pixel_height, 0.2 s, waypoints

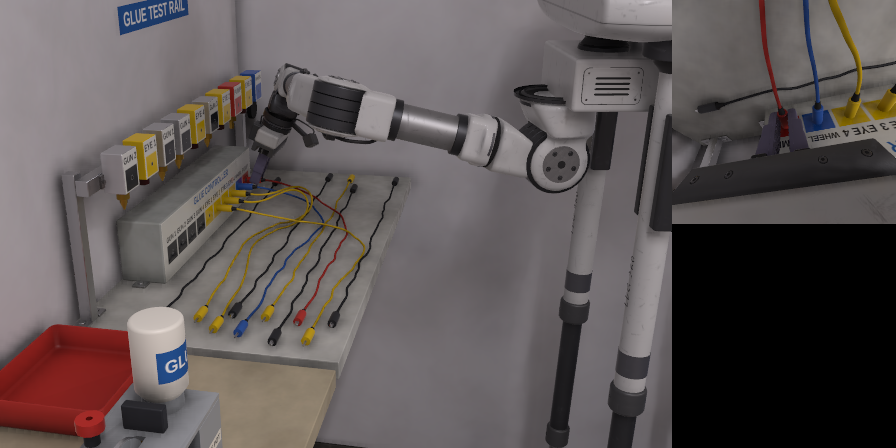R -173 519 1646, -37 92 8, -20 0 -98, 12. Base. Camera 573, 0 36 93, 100 1 0

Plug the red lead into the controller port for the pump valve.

R250175054501500503488 B500500500
